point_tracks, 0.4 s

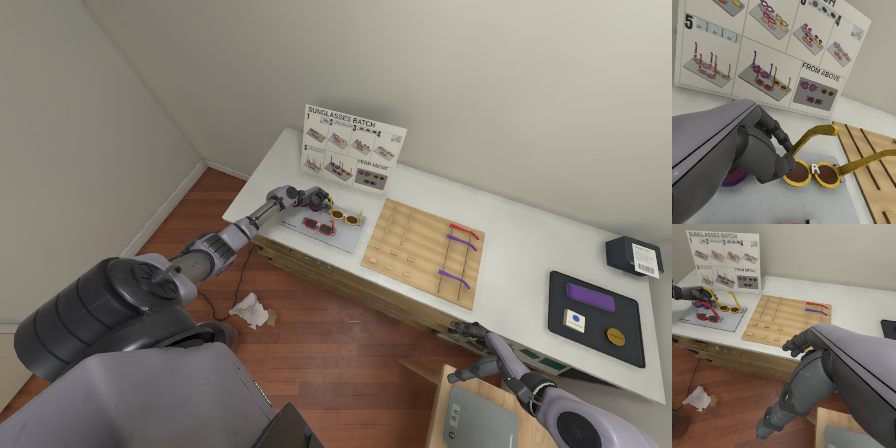R 268 282 512, -57 38 73, 44 -61 66, 96, tips 15 -12 123, 26 105 124, 5 106 125, -16 106 122, -40 102 103. L -27 -81 962, 77 50 38, -21 77 -60, 0, tips 15 -35 124, 21 -56 125, 5 -45 63, -12 -43 56, -28 -40 51. Base. Head 46 65. Camera 1727, 0 -42 -91
0: (516.8, 351.4, 0.424)
1: (452.3, 376.9, 0.474)
2: (457.5, 326.0, 0.550)
3: (0.015, -0.012, 0.123)
4: (0.026, 0.105, 0.124)
5: (0.005, 0.106, 0.125)
6: (-0.016, 0.106, 0.122)
7: (-0.040, 0.102, 0.103)
10: (304.9, 187.6, 0.916)
11: (327.9, 205.4, 0.956)
12: (329.0, 202.0, 0.968)
13: (0.015, -0.035, 0.124)
14: (0.021, -0.056, 0.125)
15: (0.005, -0.045, 0.063)
16: (-0.012, -0.043, 0.056)
17: (-0.028, -0.040, 0.051)
base: (0.000, 0.000, 0.000)
head: (0.794, 1.137)

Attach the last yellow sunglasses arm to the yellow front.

0: (516.8, 351.6, 0.424)
1: (452.3, 377.1, 0.474)
2: (457.5, 326.2, 0.550)
10: (304.9, 189.9, 0.923)
11: (327.7, 207.6, 0.964)
12: (328.8, 204.1, 0.976)
13: (0.021, -0.061, 0.113)
14: (0.019, -0.031, 0.113)
16: (-0.012, -0.043, 0.055)
17: (-0.027, -0.039, 0.051)
